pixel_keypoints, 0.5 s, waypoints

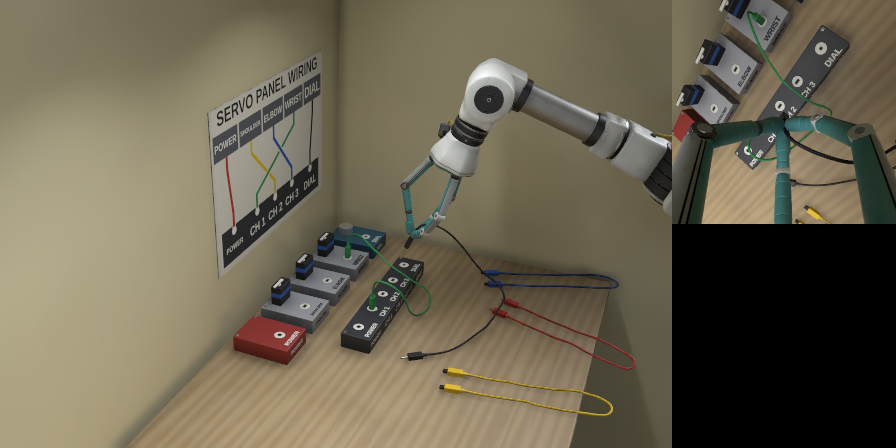R 145 12 1440, -37 78 50, 87 48 -10, 1, tips 0 -7 199, 6 4 199, -6 2 199. Base. Camera 1587, 1 -89 -46

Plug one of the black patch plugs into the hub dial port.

R573410576565493571573495569t500513495i490490495m510492495
